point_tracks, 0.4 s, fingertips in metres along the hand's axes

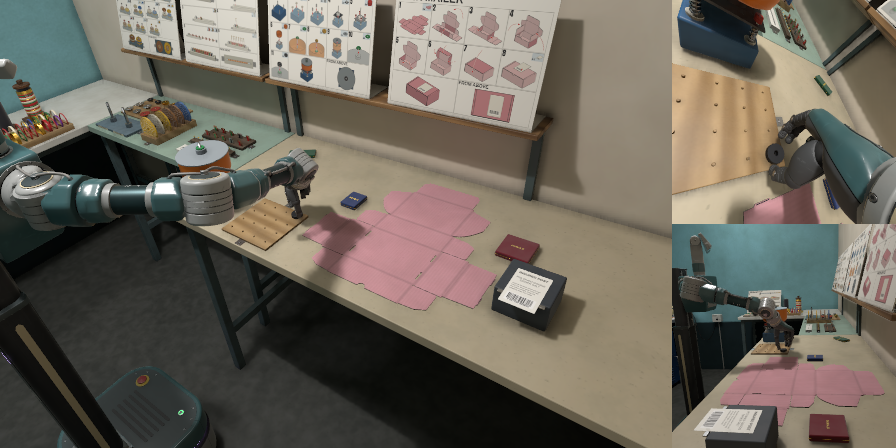R -117 -46 1409, 9 79 60, -29 -56 78, 44, tips 15 18 124, 24 76 125, 6 76 125, -10 40 66, -21 39 60. Base. Camera 834, -9 -80 -60
0: (289.1, 172.3, 1.337)
1: (297.7, 213.1, 1.384)
2: (292.8, 201.6, 1.434)
3 thumb: (0.015, 0.018, 0.124)
4 index: (0.024, 0.076, 0.125)
5 middle: (0.006, 0.076, 0.125)
6 ring: (-0.010, 0.040, 0.066)
7 little: (-0.021, 0.039, 0.060)
base: (0.000, 0.000, 0.000)

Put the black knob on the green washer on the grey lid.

0: (289.5, 176.0, 1.344)
1: (298.1, 216.5, 1.392)
2: (293.2, 204.9, 1.442)
3 thumb: (0.015, 0.017, 0.124)
5 middle: (0.006, 0.075, 0.125)
6 ring: (-0.010, 0.040, 0.067)
